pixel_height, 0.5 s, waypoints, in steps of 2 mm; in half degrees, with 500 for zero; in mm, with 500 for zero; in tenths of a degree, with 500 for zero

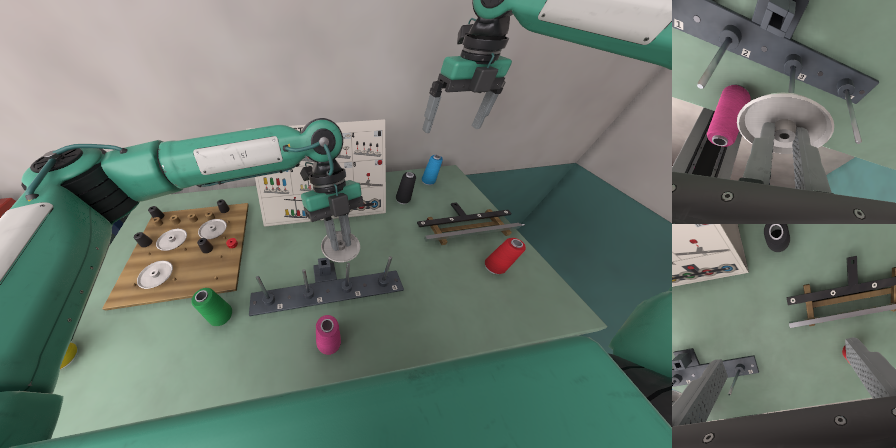R 261 221 500, 0 100 0, 99 0 16, 110. L 10 383 295, 18 90 -39, 91 0 42, 18. Base. Camera 1322, 0 74 67, 100 0 0

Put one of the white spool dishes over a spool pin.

R452123551 L391247463500500499482 B500500500
